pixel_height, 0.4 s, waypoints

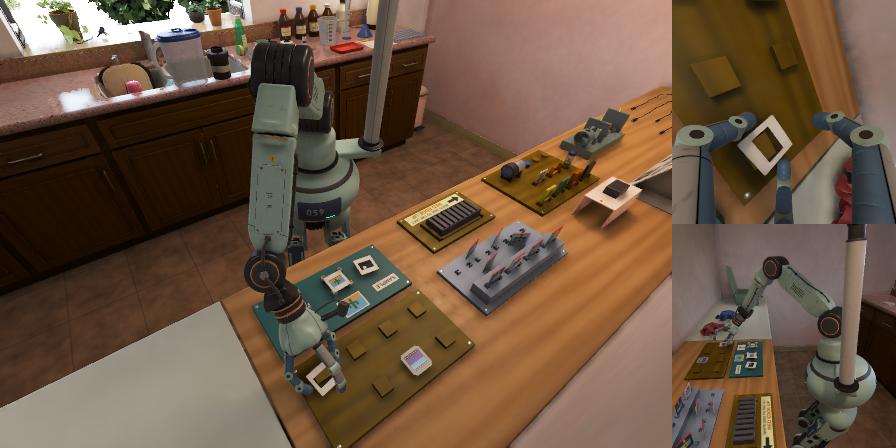R -12 665 273, 44 77 -47, -37 -32 -87, 71, tips 0 -44 146, 38 22 147, -38 22 147. Base. Camera 694, 0 68 73, 100 -1 0

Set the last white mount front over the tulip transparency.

R327377028500500500484t500509500i493496500m507496500 B500500500
